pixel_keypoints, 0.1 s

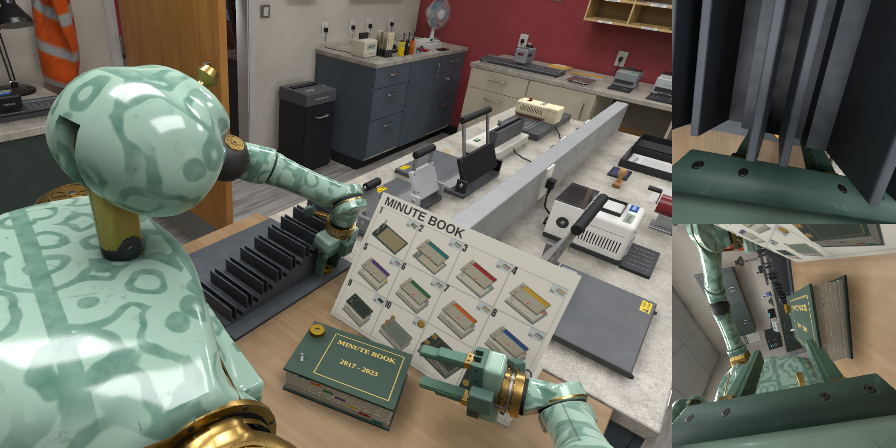R 156 244 785, -89 -16 44, 7 89 45, 60. L -23 107 1166, -24 76 61, 66 -34 68, 45. Base. Camera 715, 8 -86 -51

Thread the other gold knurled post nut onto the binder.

R663746500 L501509500492559487487565513 B500500500
